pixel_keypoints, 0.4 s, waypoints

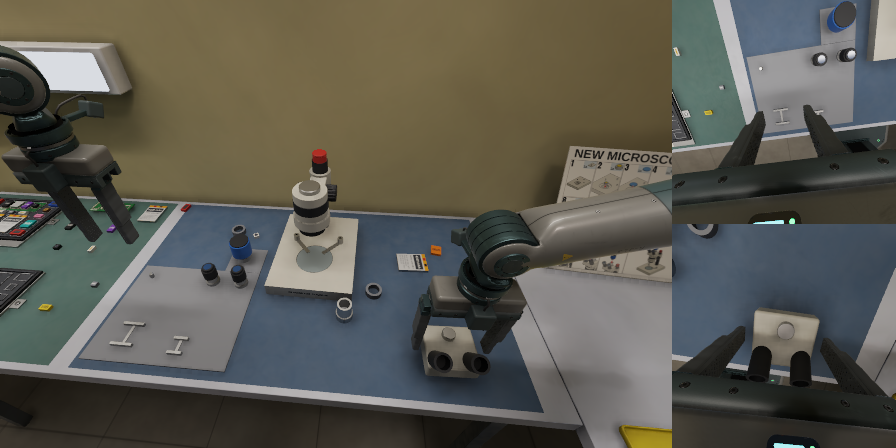R 214 222 553, 0 76 65, 100 3 -4, 118. L -405 18 535, 0 75 66, 100 6 -7, 60. Base. Camera 579, 0 -75 -66

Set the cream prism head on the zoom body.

R628632530574682526647687527 L237429499 B500500500
